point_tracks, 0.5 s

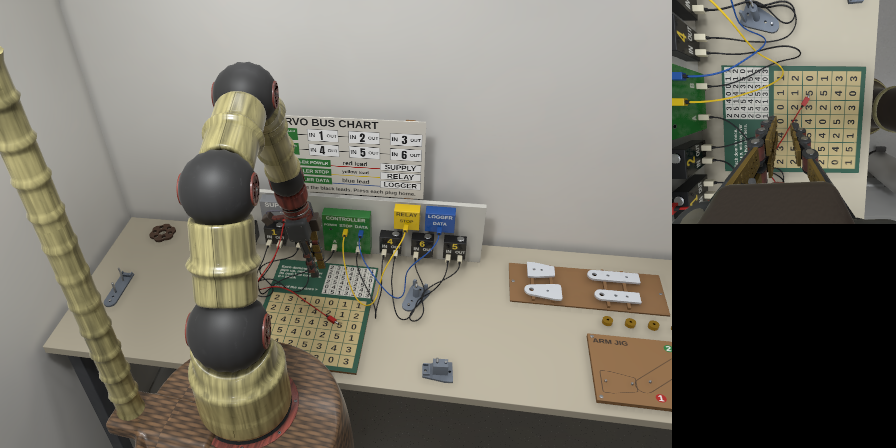R -54 109 1638, 22 77 60, -14 63 -76, 21. Base. Camera 1264, -5 -77 -63
0: (302.3, 229.9, 1.566)
1: (315.2, 260.2, 1.654)
2: (312.6, 271.0, 1.623)
base: (0.000, 0.000, 0.000)

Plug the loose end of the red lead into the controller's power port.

0: (309.7, 249.3, 1.577)
1: (324.2, 280.9, 1.657)
2: (316.1, 291.0, 1.630)
